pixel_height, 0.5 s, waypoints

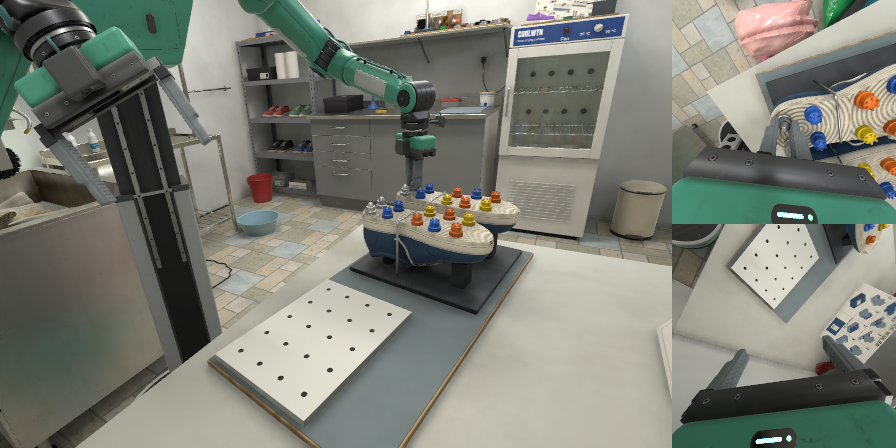R -204 74 384, 46 88 -10, 86 -42 30, 110. L 183 270 904, -1 100 -1, 40 0 -92, 17. Base. Camera 439, -3 38 92, 100 7 0

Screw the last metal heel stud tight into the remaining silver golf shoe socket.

R151162365 L413181169501505500521
